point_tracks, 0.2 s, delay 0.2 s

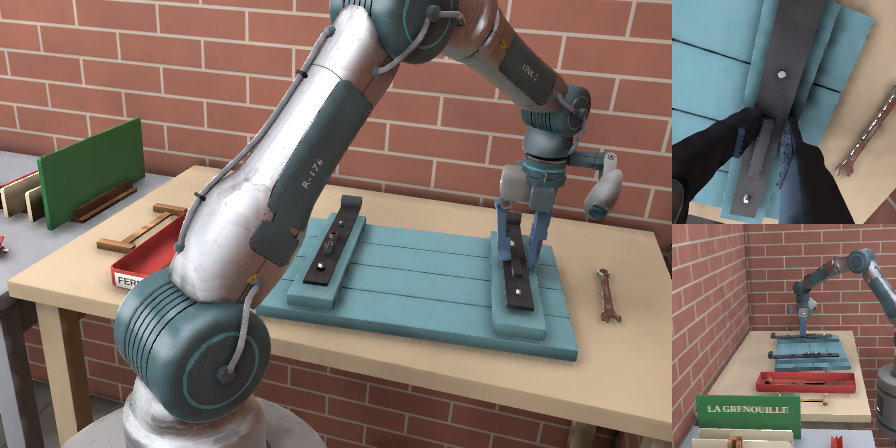R 312 54 1043, -5 91 41, 98 12 -16, 25. Base. Camera 518, 4 -91 -41
0: (539.0, 187.5, 0.993)
1: (511.7, 254.2, 1.046)
2: (540.3, 257.8, 1.039)
base: (0.000, 0.000, 0.000)

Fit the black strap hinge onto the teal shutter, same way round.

0: (538.5, 190.2, 0.995)
1: (513.5, 256.9, 1.048)
2: (537.1, 259.9, 1.042)
